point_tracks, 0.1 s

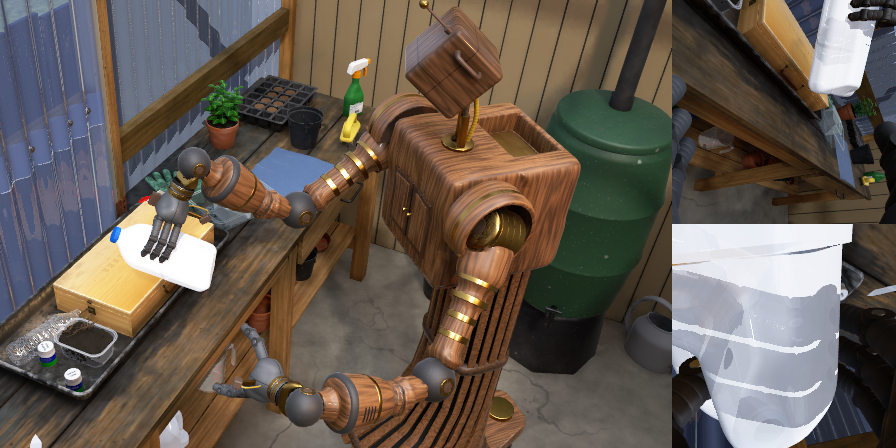R -442 54 1896, -48 84 27, 28 43 -86, 63, tips 0 -44 145, 23 37 146, 0 37 146, -23 37 146. L -217 297 1719, -66 -29 69, 33 -94 -7, 123, tips 0 71 145, 23 -70 147, 0 -70 147, -23 -70 147. Camera 1504, 8 -79 -60
0: (172.8, 203.4, 1.864)
1: (150.6, 237.6, 1.932)
2: (153.4, 253.4, 1.860)
3: (0.000, -0.044, 0.145)
4: (0.023, 0.037, 0.146)
5: (0.000, 0.037, 0.146)
6: (-0.023, 0.037, 0.146)
10: (268.9, 381.9, 1.636)
11: (246.3, 328.2, 1.714)
12: (225.3, 388.8, 1.724)
13: (0.000, 0.071, 0.145)
14: (0.023, -0.070, 0.147)
15: (0.000, -0.070, 0.147)
16: (-0.023, -0.070, 0.147)

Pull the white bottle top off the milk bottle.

0: (173.0, 203.3, 1.863)
1: (151.0, 238.9, 1.925)
2: (153.3, 251.9, 1.866)
3: (0.000, -0.023, 0.142)
4: (0.023, 0.027, 0.145)
5: (0.000, 0.025, 0.144)
6: (-0.023, 0.025, 0.144)
10: (248.0, 369.2, 1.671)
11: (231.8, 315.1, 1.750)
12: (209.4, 372.6, 1.767)
